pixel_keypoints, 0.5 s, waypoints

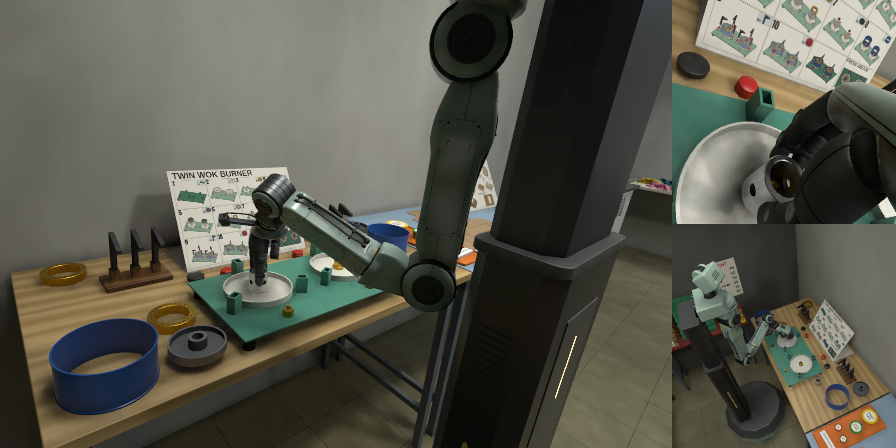R -190 122 939, -10 95 30, -20 -32 93, 37, tips 19 27 148, 31 84 150, 8 83 150, -13 51 67. Base. Camera 503, 10 -95 -30

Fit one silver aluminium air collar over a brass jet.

R425504500423579508423568493t502509499i499495499m500496499r500500500 B500500500
